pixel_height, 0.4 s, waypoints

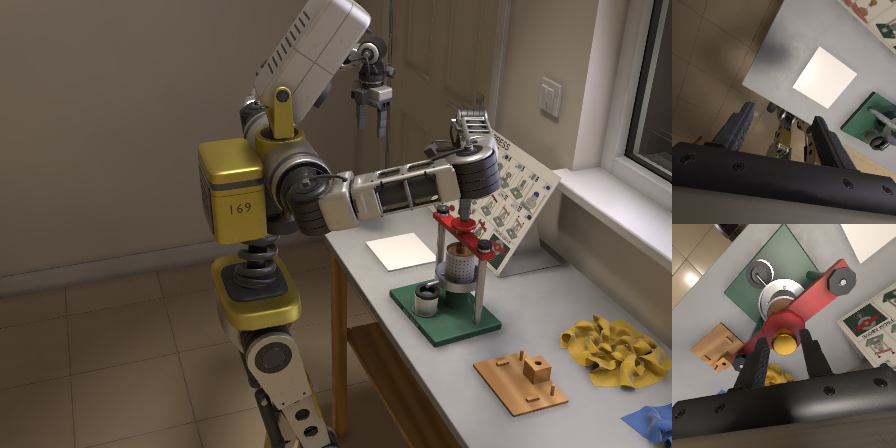R 285 799 1517, 0 100 0, 11 -1 99, 37. L 88 752 1892, 0 100 0, 63 0 -78, 68. Base. Camera 1074, 0 48 88, 100 1 0

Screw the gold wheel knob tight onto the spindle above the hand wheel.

R463208274499400500501 L370127322 B500500500
